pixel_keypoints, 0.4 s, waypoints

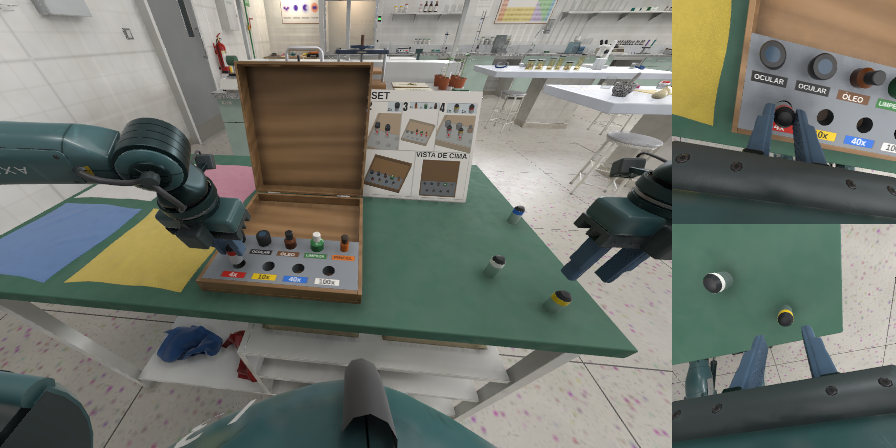R 387 73 341, 1 77 64, 100 5 -7, 40. L -195 44 417, 1 57 82, 99 8 -7, 22. Base. Head 6 40. Camera 1182, 0 -77 -64

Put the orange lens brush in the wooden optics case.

R824475500 L364478506406538505387536504 B500500500
